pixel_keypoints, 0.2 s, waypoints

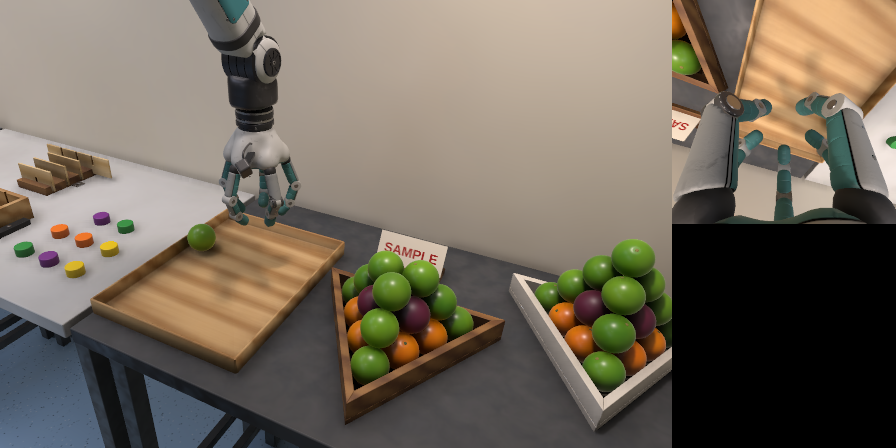R -132 -25 866, -3 87 49, -55 -43 72, 57, tips 0 -37 146, 34 -11 146, 22 29 147, -21 29 147, -35 -11 147. Base. Camera 1404, 4 -87 -49

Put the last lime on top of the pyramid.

R397380538411489535393462537t500500500i500500500m500500500r500500500l500500500 B500500500
